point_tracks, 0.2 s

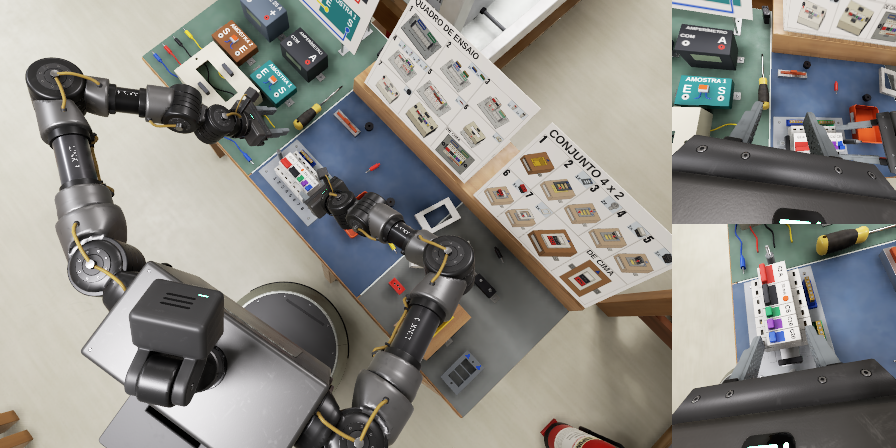R -66 -103 1297, -44 -33 83, 75 -65 14, 58. L -154 -271 1209, 61 -21 77, 52 84 -18, 58. Base. Camera 2184, 0 -21 -98
0: (330.2, 198.9, 1.196)
1: (301.5, 195.7, 1.291)
2: (322.2, 178.0, 1.302)
10: (242.0, 122.2, 1.117)
11: (283.9, 132.2, 1.202)
12: (269.4, 108.9, 1.216)
base: (0.000, 0.000, 0.000)

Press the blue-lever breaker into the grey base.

0: (330.5, 199.5, 1.197)
1: (301.8, 196.5, 1.292)
2: (322.5, 178.8, 1.303)
10: (241.9, 122.5, 1.117)
11: (283.8, 132.5, 1.202)
12: (269.3, 109.1, 1.216)
